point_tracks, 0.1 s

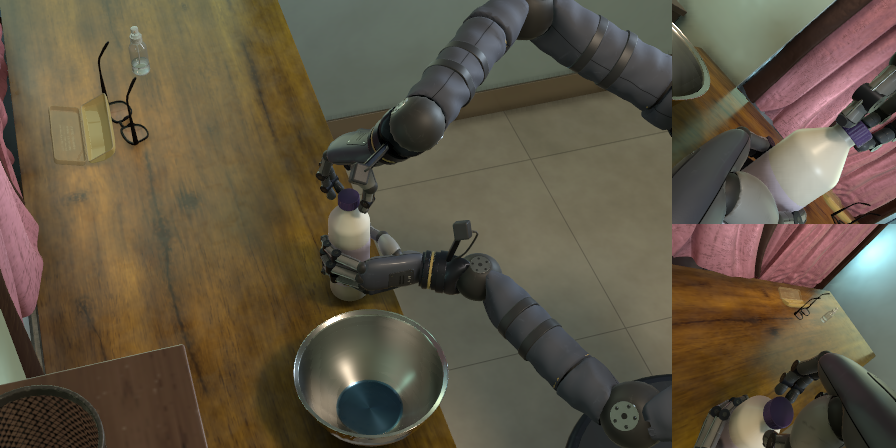R 19 -40 1660, 1 67 74, -78 -46 43, 38, tips 15 20 125, 24 74 125, 6 72 125, -10 42 60, -21 39 55. L 8 17 1746, -68 -55 50, 74 -50 45, 40, tips 16 -19 124, 21 -75 125, 4 -73 125, -13 -76 121, -28 -90 109. Camera 1419, -1 -67 -74
0: (347.6, 137.0, 1.571)
1: (363.4, 204.6, 1.648)
2: (332.9, 187.3, 1.673)
3: (0.015, 0.020, 0.125)
4: (0.024, 0.074, 0.125)
5: (0.006, 0.072, 0.125)
6: (-0.010, 0.042, 0.060)
7: (-0.021, 0.039, 0.055)
10: (394.5, 277.7, 1.686)
11: (354.4, 224.1, 1.759)
12: (326.2, 243.5, 1.732)
13: (0.016, -0.019, 0.124)
14: (0.021, -0.075, 0.125)
15: (0.004, -0.073, 0.125)
16: (-0.013, -0.076, 0.121)
17: (-0.028, -0.090, 0.109)

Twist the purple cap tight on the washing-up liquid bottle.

0: (347.7, 137.0, 1.571)
1: (366.7, 198.8, 1.656)
2: (329.0, 193.0, 1.664)
4: (0.024, 0.073, 0.126)
5: (0.006, 0.073, 0.125)
6: (-0.010, 0.041, 0.063)
7: (-0.021, 0.039, 0.056)
10: (394.5, 277.6, 1.686)
11: (351.0, 226.4, 1.756)
12: (329.8, 241.1, 1.736)
13: (0.019, -0.053, 0.114)
14: (0.021, -0.056, 0.122)
15: (0.005, -0.062, 0.121)
16: (-0.012, -0.072, 0.120)
17: (-0.028, -0.091, 0.109)
